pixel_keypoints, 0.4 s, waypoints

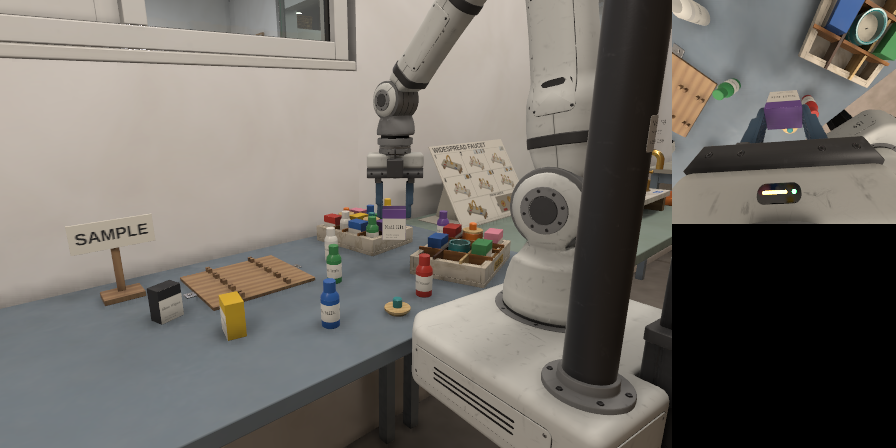R 121 -26 888, 2 97 26, 99 1 -12, 47. Base. Camera 368, -3 -97 -25

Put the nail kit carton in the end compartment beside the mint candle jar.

R617395543604475554629479529 B500500500
